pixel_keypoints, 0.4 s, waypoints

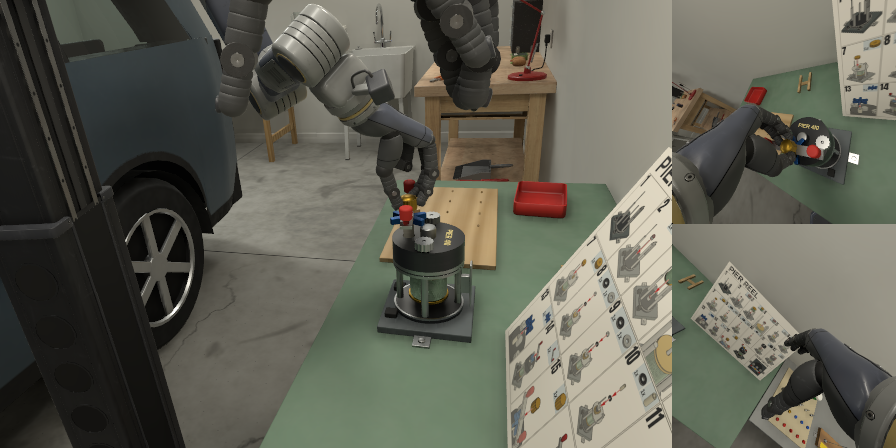R 5 -70 250, 8 90 42, 99 -4 -11, 96, tips 15 -12 123, 21 106 124, 4 106 125, -13 107 122, -28 104 102. L 97 -37 671, 8 91 42, -89 26 -38, 16, tips 15 -31 124, 24 -62 125, 5 -62 125, -10 -43 56, -22 -42 51. Base. Camera 1288, -8 -91 -42

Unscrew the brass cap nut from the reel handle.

R485057502 L569323498554457509588453489t500506500i500494500m500493500r500501502l500501501 B500500500
